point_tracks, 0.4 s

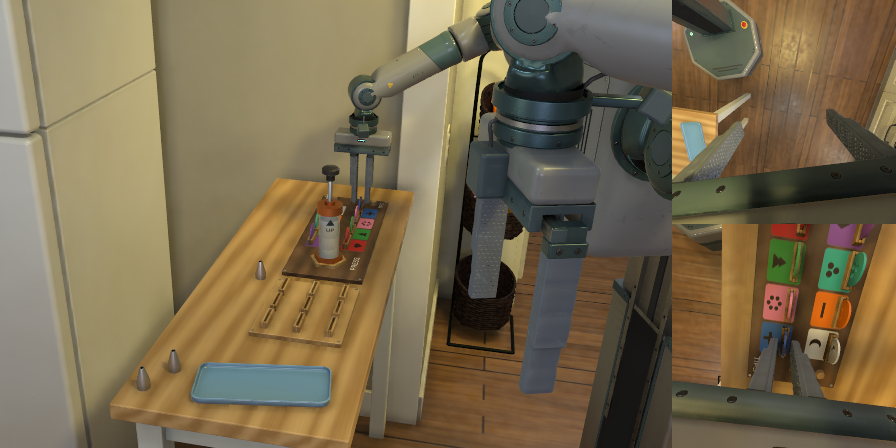R 60 -66 1786, -2 91 42, -98 -10 17, 20. L 143 85 614, -3 90 42, 11 42 -90, 128. Base. Camera 1548, 3 -91 -42
0: (361.6, 149.2, 1.735)
1: (367.9, 196.8, 1.782)
2: (351.7, 195.3, 1.789)
10: (526.5, 192.3, 0.563)
11: (539.1, 379.5, 0.547)
12: (480.8, 280.9, 0.680)
base: (0.000, 0.000, 0.000)

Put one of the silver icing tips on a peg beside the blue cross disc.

0: (361.9, 143.1, 1.729)
1: (368.2, 191.1, 1.776)
2: (352.0, 189.6, 1.783)
10: (526.5, 192.2, 0.563)
11: (538.9, 379.4, 0.547)
12: (480.7, 280.9, 0.680)
